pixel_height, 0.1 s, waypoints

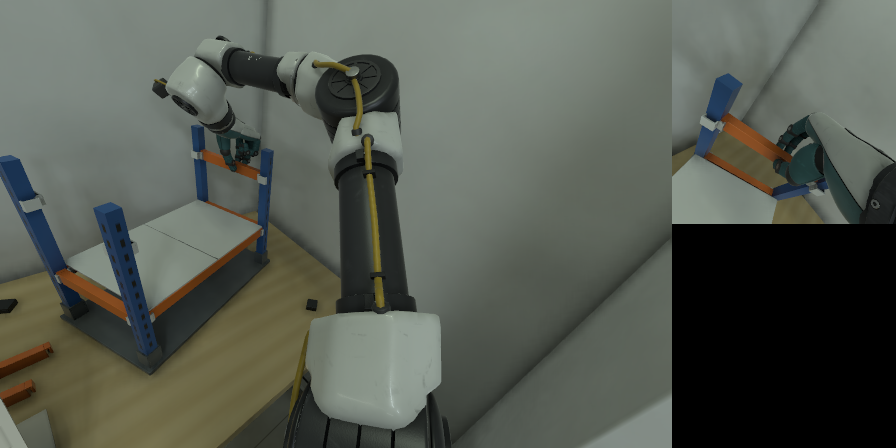R -193 274 638, 2 99 16, 35 -15 93, 9, tips 15 34 124, 23 59 125, 6 58 124, -9 41 58, -20 38 54. Base. Head -76 29. Camera 555, 10 53 84, 98 -19 0

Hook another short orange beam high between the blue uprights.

R236164279500501500491t500501500i500499500m500499500r500500499l501500500 B500500500 E503502
